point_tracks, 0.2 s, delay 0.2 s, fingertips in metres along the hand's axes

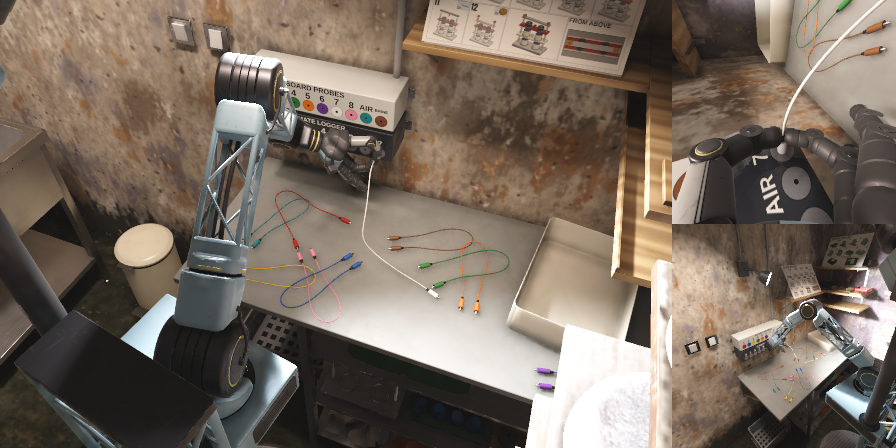R 119 -182 1568, 93 25 27, -36 53 76, 0, tips 0 -14 157, 30 95 176, 0 10 159, -30 99 175. Base. Camera 1239, -2 -70 -72
0: (337.7, 147.6, 1.536)
1: (377.9, 157.4, 1.560)
2: (375.0, 161.8, 1.576)
3 thumb: (0.000, -0.014, 0.157)
4 index: (0.030, 0.095, 0.176)
5 middle: (0.000, 0.010, 0.159)
6 ring: (-0.030, 0.099, 0.175)
base: (0.000, 0.000, 0.000)

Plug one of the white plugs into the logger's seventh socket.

0: (338.1, 145.9, 1.540)
1: (378.3, 155.8, 1.565)
2: (375.3, 160.1, 1.580)
3 thumb: (0.000, 0.002, 0.147)
4 index: (0.030, 0.095, 0.177)
5 middle: (0.000, -0.018, 0.139)
6 ring: (-0.030, 0.095, 0.177)
